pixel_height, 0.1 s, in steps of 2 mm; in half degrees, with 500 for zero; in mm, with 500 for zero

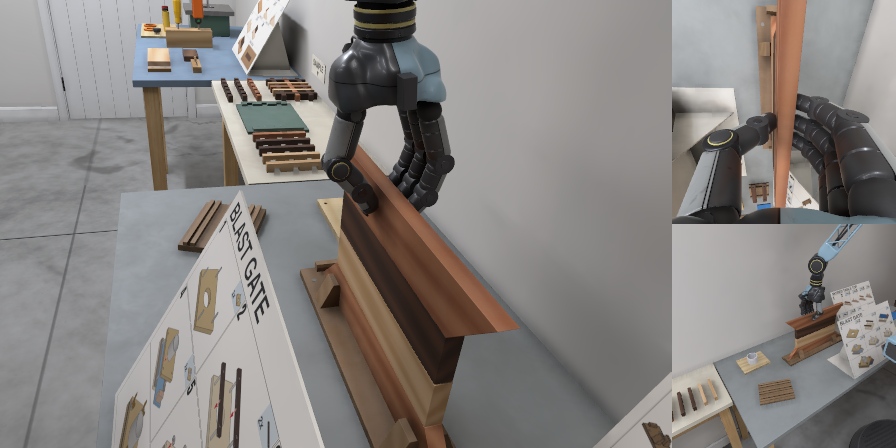R 77 263 534, 13 99 3, 95 -13 29, 14, tips 0 -20 176, 30 17 178, 0 17 178, -30 17 178. Camera 1305, 4 50 86, 100 -8 0

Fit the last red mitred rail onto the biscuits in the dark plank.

R384192521500500500487t500514494i500493497m500491497r500491496
